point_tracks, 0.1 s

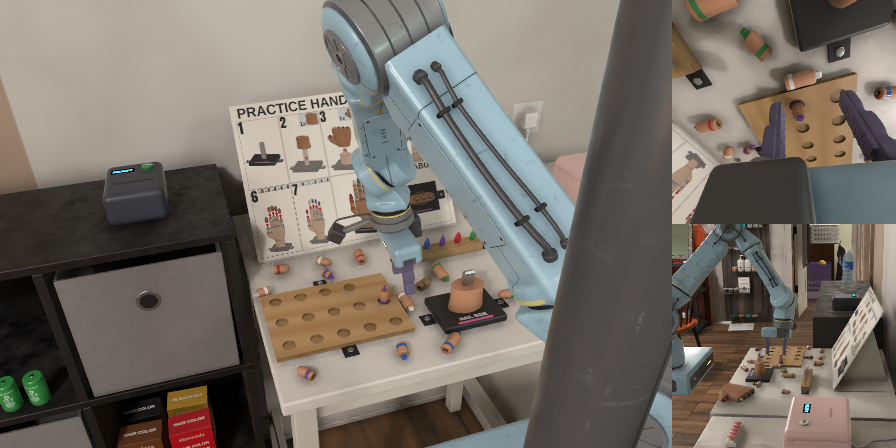R 104 74 933, 16 85 50, 22 46 -86, 51. Base. Camera 608, -3 -86 -51
0: (388.9, 205.0, 0.873)
1: (390.8, 256.2, 0.963)
2: (404.1, 278.8, 0.903)
base: (0.000, 0.000, 0.000)

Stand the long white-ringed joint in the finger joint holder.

0: (402.8, 209.1, 0.877)
1: (393.7, 260.0, 0.968)
2: (409.9, 283.2, 0.909)
